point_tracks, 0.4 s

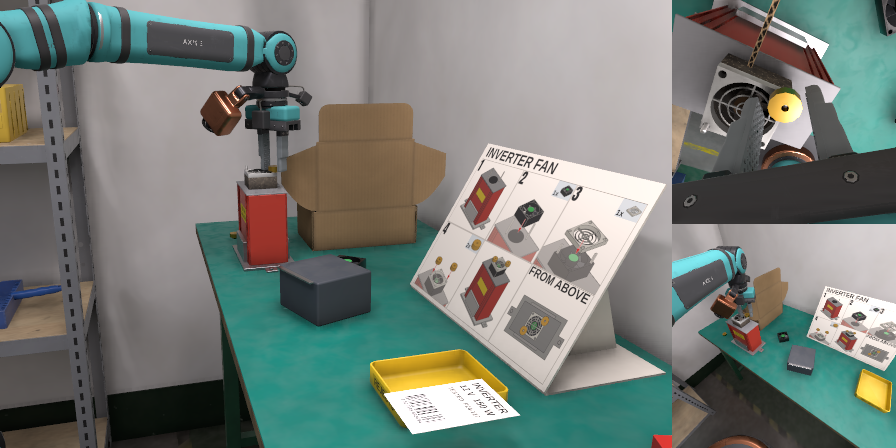R -129 -123 1300, 0 97 25, 81 14 -57, 34. Camera 411, 0 -97 -25
0: (271.0, 105.0, 1.271)
1: (262.9, 162.6, 1.316)
2: (282.7, 164.9, 1.285)

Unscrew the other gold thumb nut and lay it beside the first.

0: (271.0, 105.2, 1.270)
1: (266.1, 163.2, 1.310)
2: (279.3, 164.7, 1.290)
